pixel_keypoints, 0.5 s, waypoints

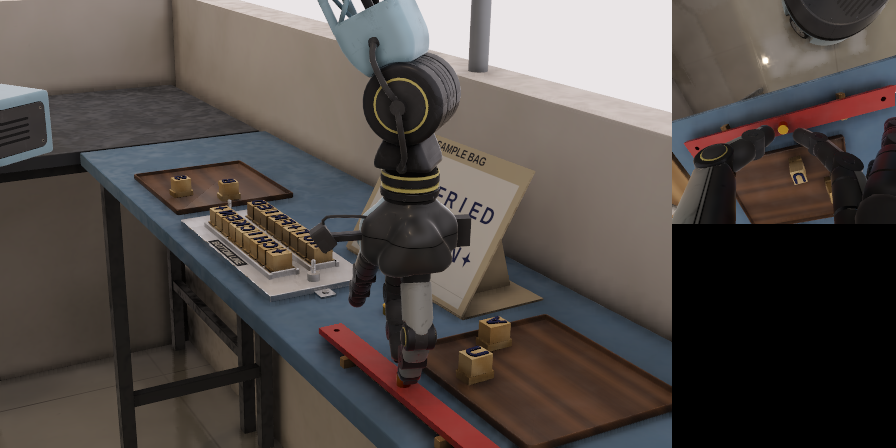R 74 138 1063, -1 94 33, -15 -32 93, 24, tips 0 -25 176, 30 125 157, 0 22 178, -30 125 157. Camera 535, 0 -95 -33

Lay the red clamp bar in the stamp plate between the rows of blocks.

R570554505571724503562694507t500500500i500500500m500501500r500500500
